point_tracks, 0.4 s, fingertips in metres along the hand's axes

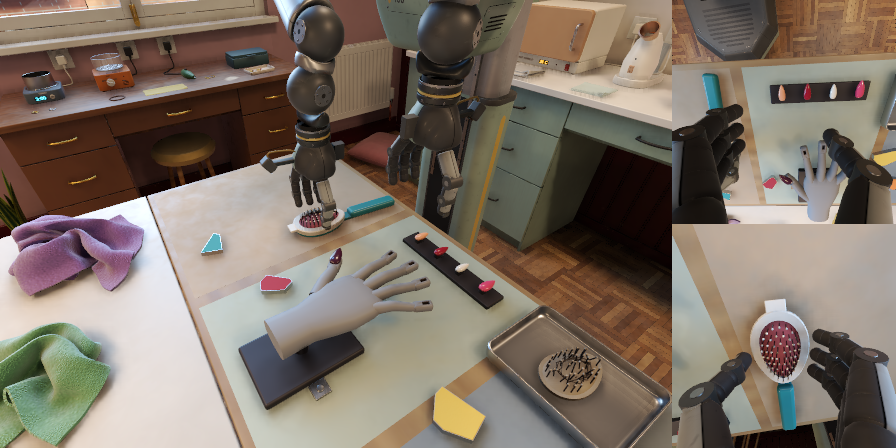R -38 -32 719, 1 78 63, -42 -57 71, 67, tips 0 -47 145, 23 41 147, 0 38 147, -23 35 147. L 144 -58 595, 1 79 62, 42 56 -72, 92, tips 0 55 145, 23 -54 146, 0 -55 147, -23 -54 147. Base. Camera 1252, -3 -79 -61
0: (313.1, 152.9, 0.643)
1: (324.6, 219.3, 0.688)
2: (307.6, 195.8, 0.749)
3 thumb: (0.000, -0.047, 0.145)
4 index: (0.023, 0.041, 0.147)
5 middle: (0.000, 0.038, 0.147)
6 ring: (-0.023, 0.035, 0.147)
10: (433.6, 117.4, 0.521)
11: (443.6, 205.5, 0.555)
12: (403.1, 172.2, 0.635)
13 thumb: (0.000, 0.055, 0.145)
14 index: (0.023, -0.054, 0.146)
15 middle: (0.000, -0.055, 0.147)
16 ring: (-0.023, -0.054, 0.147)
base: (0.000, 0.000, 0.000)

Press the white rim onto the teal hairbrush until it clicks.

0: (313.3, 153.9, 0.645)
1: (321.1, 215.0, 0.702)
2: (311.0, 200.9, 0.739)
3 thumb: (0.000, -0.019, 0.141)
4 index: (0.023, 0.027, 0.145)
5 middle: (0.000, 0.022, 0.144)
6 ring: (-0.023, 0.020, 0.144)
10: (433.5, 117.6, 0.521)
11: (443.6, 205.7, 0.555)
12: (403.0, 172.3, 0.635)
13 thumb: (0.000, 0.056, 0.145)
